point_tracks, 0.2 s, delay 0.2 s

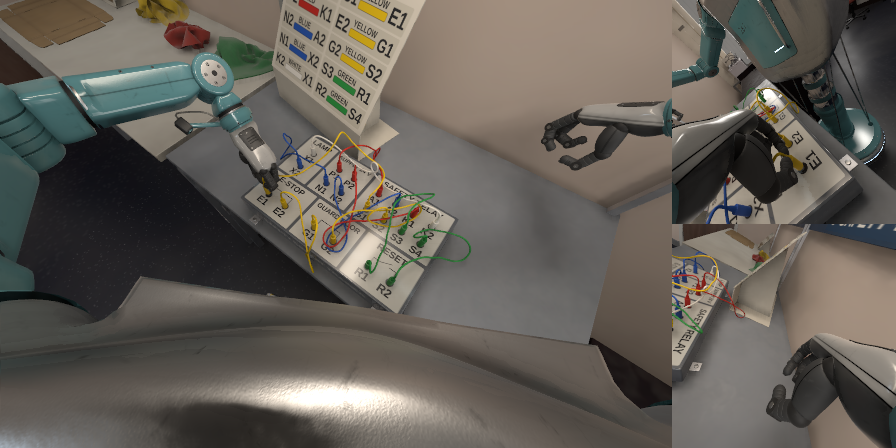R 437 -134 451, -16 49 86, -37 -83 41, 9, tips 18 30 107, 18 64 108, 6 43 74. L -163 -91 533, -2 53 85, -75 -57 34, 0, tips 17 -36 106, 20 -53 109, 7 -45 62. Base. Camera 1354, 0 -44 -90
0: (628.6, 98.8, 0.348)
1: (557.5, 161.5, 0.445)
2: (546.5, 151.2, 0.457)
3: (0.018, 0.030, 0.107)
4: (0.018, 0.064, 0.108)
5: (0.006, 0.043, 0.074)
10: (251.3, 142.9, 0.432)
11: (263.8, 182.7, 0.537)
12: (269.2, 187.0, 0.530)
13: (0.017, -0.036, 0.106)
14: (0.020, -0.053, 0.109)
15: (0.007, -0.045, 0.062)
base: (0.000, 0.000, 0.000)

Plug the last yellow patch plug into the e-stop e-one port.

0: (628.3, 98.7, 0.348)
1: (557.4, 161.4, 0.445)
2: (546.4, 151.1, 0.457)
4: (0.017, 0.064, 0.108)
10: (251.4, 144.8, 0.435)
11: (263.8, 184.1, 0.540)
12: (269.2, 188.3, 0.533)
13: (0.019, -0.047, 0.101)
14: (0.021, -0.042, 0.101)
15: (0.007, -0.045, 0.063)
